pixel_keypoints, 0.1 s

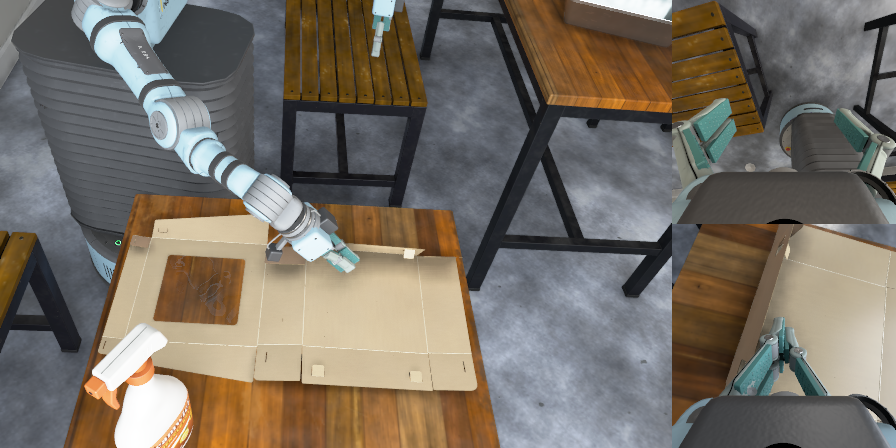R 18 71 1097, 54 48 69, 25 69 -68, 0. L 109 -473 1561, -10 66 74, -15 73 -67, 120. Camera 1610, 10 -66 -74

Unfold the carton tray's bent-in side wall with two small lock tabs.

R473511503509552502511564502 L548164500
